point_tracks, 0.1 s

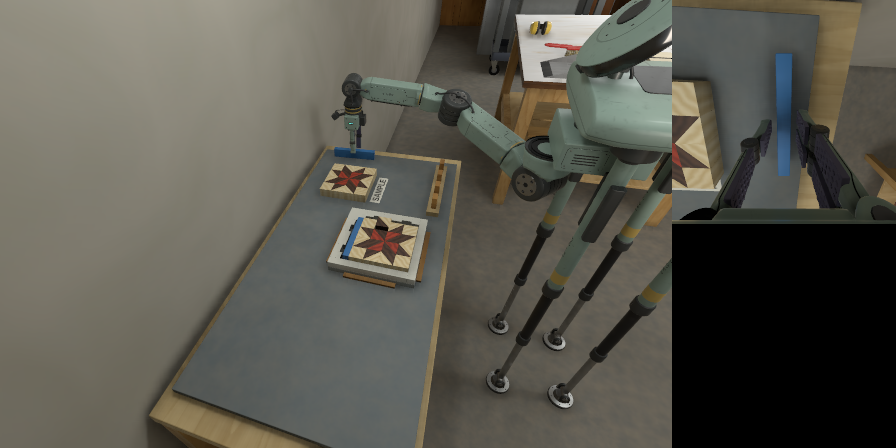R 74 -315 1420, 6 73 68, 27 -67 69, 31. Base. Camera 1647, -7 -73 -68
0: (352.5, 117.4, 1.338)
1: (351.9, 148.5, 1.402)
2: (354.9, 141.9, 1.438)
base: (0.000, 0.000, 0.000)

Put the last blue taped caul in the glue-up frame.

0: (352.5, 119.3, 1.342)
1: (352.5, 148.7, 1.414)
2: (354.2, 145.0, 1.434)
